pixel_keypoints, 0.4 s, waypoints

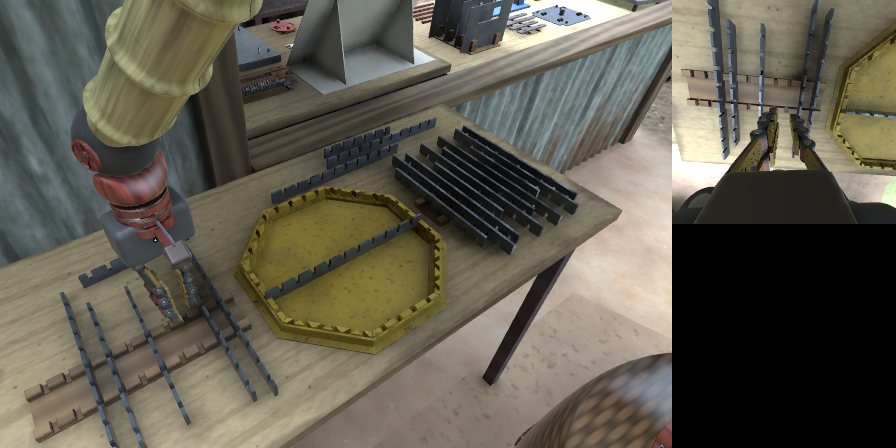R -231 110 646, -3 72 70, 73 -46 51, 18. Base. Camera 662, 3 -72 -69

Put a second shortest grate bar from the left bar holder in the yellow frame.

R279549456292644463319625460
